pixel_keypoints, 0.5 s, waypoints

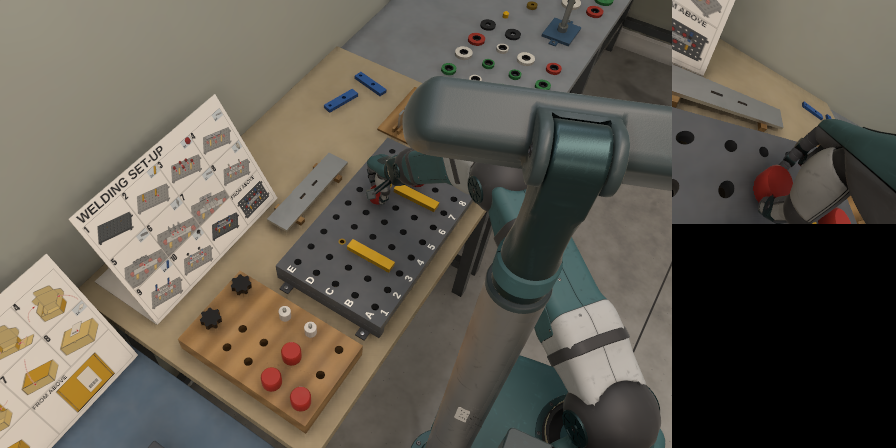R 98 -76 1495, -1 58 81, -35 -76 54, 21, tips 16 21 124, 16 69 125, 6 44 63. Base. Camera 2050, 0 -60 -80

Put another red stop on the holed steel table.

R544402504543458506538446501t501514497i501486497m500500500 B500500500
